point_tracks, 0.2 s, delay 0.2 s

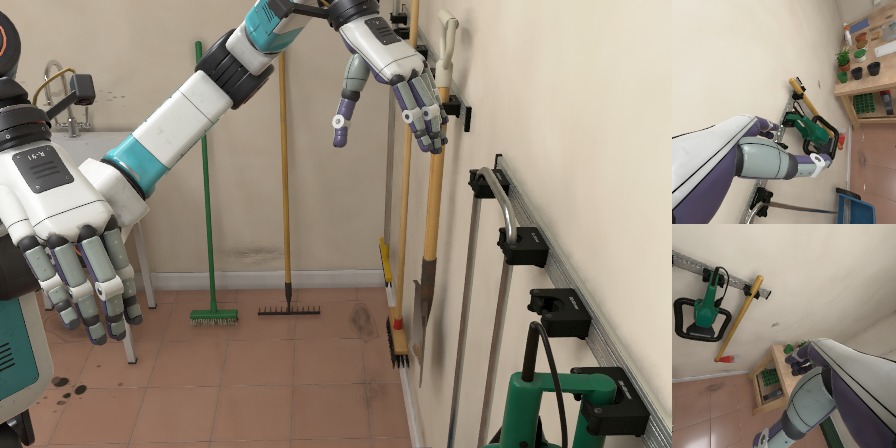R -215 60 590, 0 88 47, 73 33 -61, 93, tips 15 -10 122, 21 103 119, 4 105 123, -13 105 119, -28 101 98. L 55 -109 811, 0 88 47, -73 -33 61, 80, tips 63 -24 119, 23 -120 111, 4 -120 119, -14 -115 115, -30 -104 97. Camera 1910, 0 -88 -47
0: (65.8, 165.8, 0.533)
1: (61.1, 267.6, 0.624)
2: (126.2, 317.3, 0.556)
3: (0.015, -0.010, 0.122)
4: (0.021, 0.103, 0.119)
5: (0.004, 0.105, 0.123)
6: (-0.013, 0.105, 0.119)
7: (-0.028, 0.101, 0.098)
10: (384.0, 32.2, 0.754)
11: (349.9, 123.0, 0.841)
12: (413.6, 143.2, 0.780)
13: (0.063, -0.024, 0.119)
14: (0.023, -0.120, 0.111)
15: (0.004, -0.120, 0.119)
16: (-0.014, -0.115, 0.115)
17: (-0.030, -0.104, 0.097)

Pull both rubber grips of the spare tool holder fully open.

0: (65.6, 165.8, 0.533)
1: (61.1, 267.7, 0.624)
2: (126.1, 317.4, 0.556)
10: (383.5, 31.7, 0.754)
11: (365.8, 127.8, 0.824)
12: (395.0, 137.0, 0.797)
13: (0.060, -0.101, 0.076)
14: (0.026, -0.137, 0.097)
15: (0.005, -0.148, 0.099)
16: (-0.018, -0.137, 0.098)
17: (-0.039, -0.118, 0.084)
